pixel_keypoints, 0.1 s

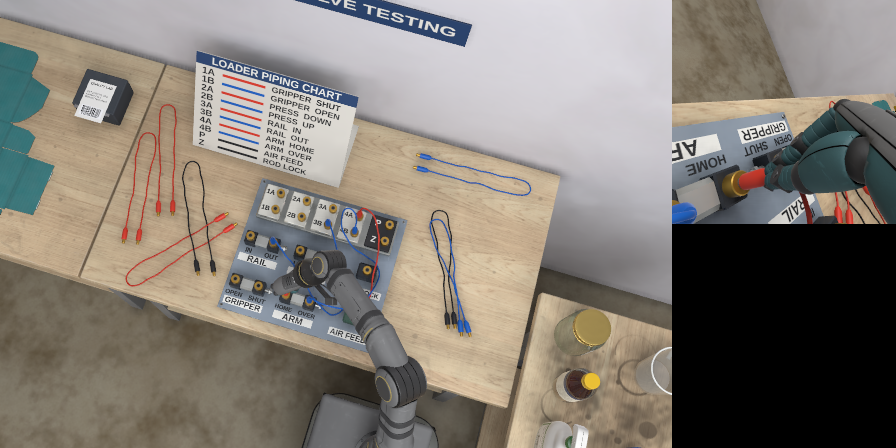R -124 164 1894, -4 20 98, -97 21 -9, 0, tips 10 37 105, 15 43 106, 5 37 55. Base. Camera 1957, 2 -29 -96

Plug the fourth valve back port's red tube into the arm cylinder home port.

R449590510454598509446600509t503509497i500492497m500500499 B500500500
